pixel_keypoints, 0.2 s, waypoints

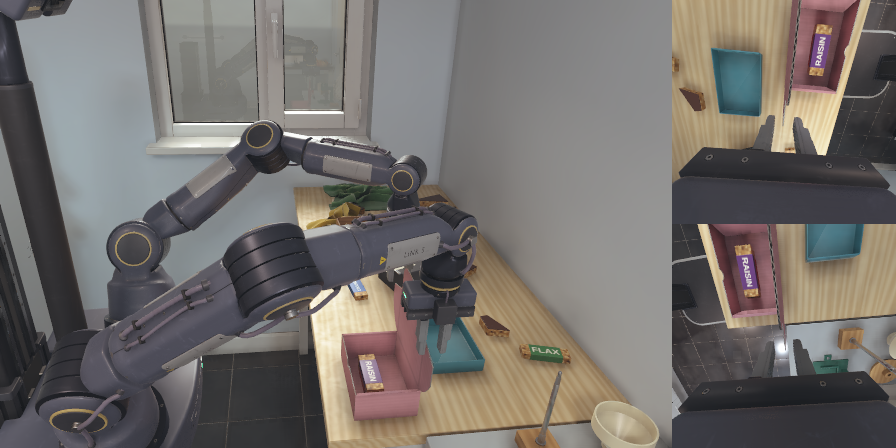R 164 208 848, -3 90 44, 99 -3 12, 26. L 135 108 1059, -2 91 41, -99 3 -13, 26. Base. Camera 736, 3 -90 -42

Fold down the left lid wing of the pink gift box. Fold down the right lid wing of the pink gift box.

R602608515581695513605693513 L566512509551588508571587508 B500500500
